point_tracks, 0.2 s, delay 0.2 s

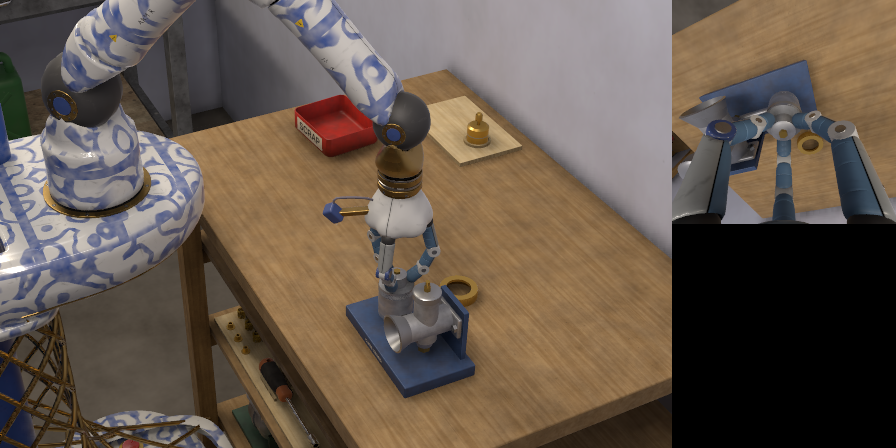R 86 70 1576, 1 80 60, 40 -55 73, 23, tips 0 -21 146, 17 9 146, -17 10 146. Base. Camera 1094, 0 -80 -60
0: (398.1, 203.6, 1.504)
1: (390.5, 282.1, 1.560)
2: (401.6, 264.1, 1.592)
3: (0.000, -0.021, 0.146)
4: (0.017, 0.009, 0.146)
5: (-0.017, 0.010, 0.146)
base: (0.000, 0.000, 0.000)

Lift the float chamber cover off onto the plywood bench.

0: (398.2, 203.4, 1.504)
1: (392.8, 278.3, 1.566)
2: (399.6, 267.3, 1.585)
3: (0.000, -0.007, 0.139)
4: (-0.002, -0.001, 0.134)
5: (0.002, -0.001, 0.135)
